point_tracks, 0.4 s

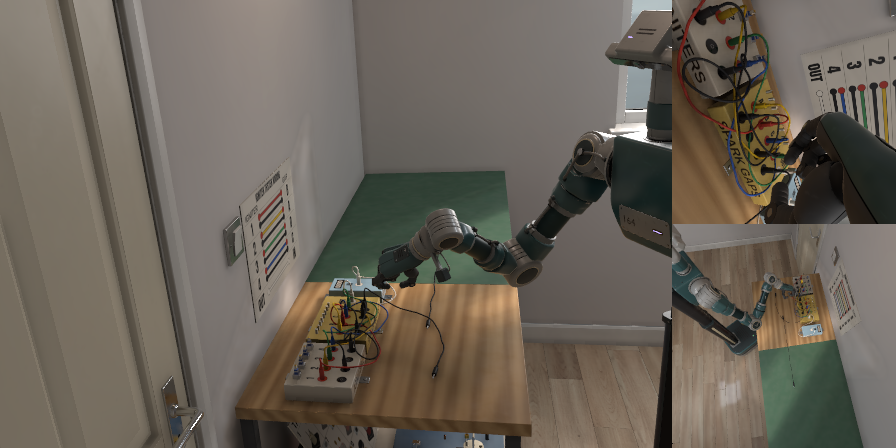R 140 152 1594, 4 61 79, -100 9 -2, 10, tips 18 29 107, 17 65 108, 6 44 75, -10 40 66, -21 39 59. Base. Camera 851, -8 -94 -34
0: (395.4, 257.9, 1.499)
1: (399.9, 285.9, 1.594)
2: (387.4, 287.1, 1.594)
3: (0.018, 0.029, 0.107)
4: (0.017, 0.065, 0.108)
5: (0.006, 0.044, 0.075)
6: (-0.010, 0.040, 0.066)
7: (-0.021, 0.039, 0.059)
base: (0.000, 0.000, 0.000)

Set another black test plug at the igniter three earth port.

0: (405.6, 256.7, 1.490)
1: (414.1, 295.7, 1.560)
2: (401.1, 296.0, 1.563)
6: (-0.010, 0.041, 0.066)
7: (-0.021, 0.040, 0.059)
